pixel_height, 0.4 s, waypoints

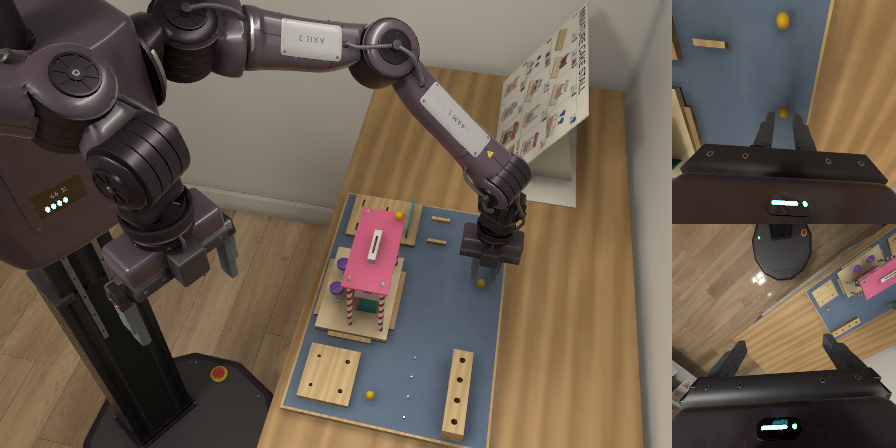R -176 594 402, 0 100 0, 70 0 72, 110. L 271 1060 767, 0 100 0, 97 0 -24, 26. Base. Camera 1114, -2 76 65, 100 2 0

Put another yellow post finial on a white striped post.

R185297520 L481280027 B500500500
